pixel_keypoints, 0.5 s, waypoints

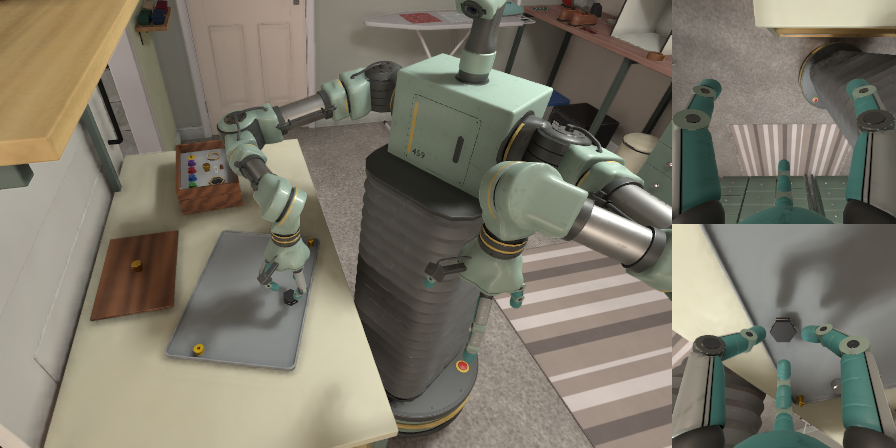R -106 139 905, -3 75 67, -59 -55 59, 47, tips 0 -32 146, 27 16 146, -28 16 146. L 220 140 643, -3 75 66, -69 -49 53, 142, tips 0 82 147, 71 -41 147, -71 -41 147. Base. Camera 764, 3 -75 -66

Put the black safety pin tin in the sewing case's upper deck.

R451550527463618523446587526t500500500i500500500m500500499 L655551501593585500680675500 B500500500
